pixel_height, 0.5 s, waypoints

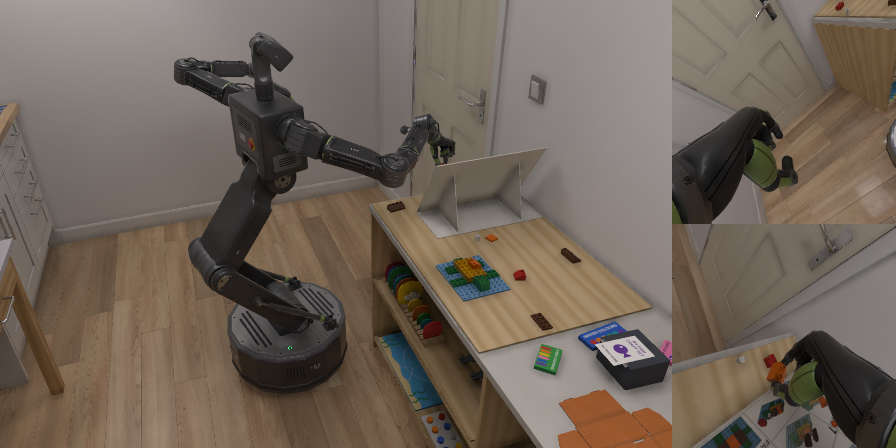R 363 959 1959, 17 98 -13, 61 0 79, 15, tips 15 26 124, 15 67 125, 7 44 63, -10 42 57, -22 41 52. L -274 887 2405, 1 100 1, -99 1 -14, 18, tips 17 -24 106, 17 -70 108, 7 -44 74, -10 -40 66, -21 -39 59. Base. Camera 1118, -2 52 85, 100 5 0

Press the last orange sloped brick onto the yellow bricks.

R445133298500513500485t502517496i503483495m500500500r500500500l501499501 L283111231500500500501t500500501i500500500m500500500r500500500l500500500 B500500500
